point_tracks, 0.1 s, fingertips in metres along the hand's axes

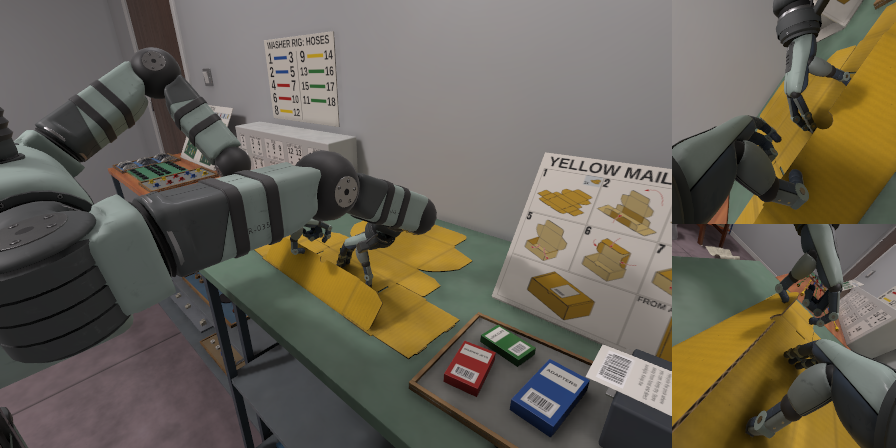R 40 111 847, -8 92 38, -59 -35 73, 81, tips 13 -12 102, 18 89 104, 3 89 105, -11 90 102. L -51 57 877, 22 85 47, -85 41 -34, 29, tips 13 -11 90, 13 -69 91, 5 -37 62, -9 -34 55. Base. Camera 1317, -6 -91 -41
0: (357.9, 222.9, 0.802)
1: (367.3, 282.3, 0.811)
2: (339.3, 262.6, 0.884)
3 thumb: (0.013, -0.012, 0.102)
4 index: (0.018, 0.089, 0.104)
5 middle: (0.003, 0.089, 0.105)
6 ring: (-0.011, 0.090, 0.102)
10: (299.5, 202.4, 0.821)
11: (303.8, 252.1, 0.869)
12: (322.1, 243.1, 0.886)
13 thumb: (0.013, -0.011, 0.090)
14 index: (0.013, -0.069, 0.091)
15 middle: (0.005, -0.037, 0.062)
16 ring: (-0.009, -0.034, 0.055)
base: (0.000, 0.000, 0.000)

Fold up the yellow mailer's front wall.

0: (357.0, 233.3, 0.810)
1: (364.7, 292.0, 0.815)
2: (338.7, 273.8, 0.885)
3 thumb: (0.016, -0.003, 0.104)
5 middle: (0.004, 0.073, 0.107)
10: (300.4, 203.7, 0.827)
11: (304.6, 253.0, 0.875)
12: (322.7, 244.0, 0.892)
13 thumb: (0.011, -0.010, 0.089)
14 index: (0.012, -0.070, 0.092)
